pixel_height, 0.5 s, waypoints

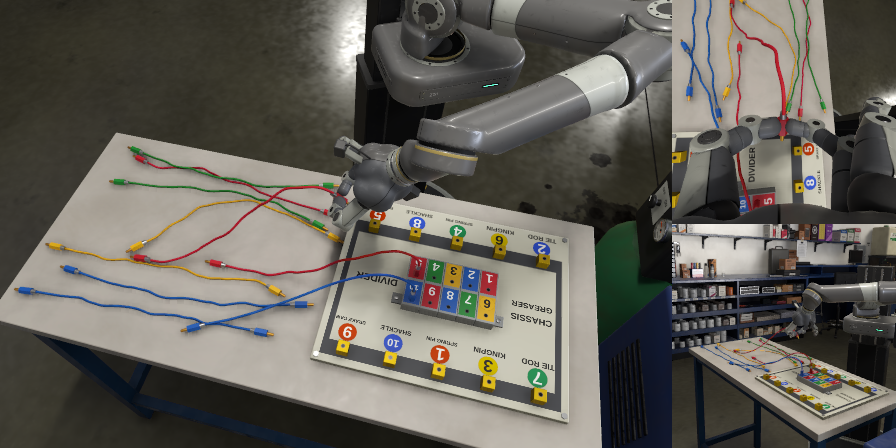R 4 736 563, -54 79 29, 31 -14 94, 4, tips 0 -16 158, 30 109 169, 0 12 160, -30 103 172. Base. Camera 919, 0 83 56, 100 0 0

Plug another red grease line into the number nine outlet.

R408209196532498557496t500514492i500501499m500477483r500495502
